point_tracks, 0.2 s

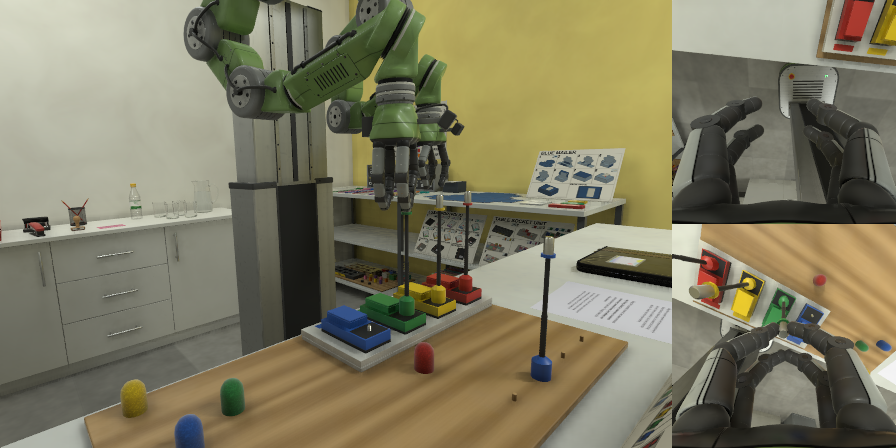R 96 -36 622, 3 99 17, -37 17 -91, 6, tips 18 -11 146, 18 10 146, -18 6 145, -18 -4 146. L 227 -104 965, 3 99 17, -72 14 -68, 49, tips 18 33 147, 18 -32 147, -18 -32 147, -18 32 147. Base. Camera 1057, -3 -99 -17
0: (394.5, 123.5, 0.602)
1: (396.8, 199.8, 0.634)
2: (393.1, 201.6, 0.611)
3: (0.018, -0.011, 0.146)
4: (0.018, 0.010, 0.146)
5: (-0.018, 0.006, 0.145)
6: (-0.018, -0.004, 0.146)
10: (426.8, 131.4, 0.945)
11: (418.6, 182.0, 0.941)
12: (434.2, 180.1, 0.988)
13: (0.018, 0.033, 0.147)
14: (0.018, -0.032, 0.147)
15: (-0.018, -0.032, 0.147)
16: (-0.018, 0.032, 0.147)
base: (0.000, 0.000, 0.000)

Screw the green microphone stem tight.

0: (396.6, 123.2, 0.608)
1: (400.6, 199.1, 0.635)
2: (393.3, 200.4, 0.621)
3: (0.018, 0.009, 0.134)
4: (0.018, -0.020, 0.128)
5: (-0.018, -0.023, 0.127)
6: (-0.018, 0.025, 0.126)
10: (426.8, 131.4, 0.945)
11: (418.5, 182.0, 0.941)
12: (434.2, 180.1, 0.989)
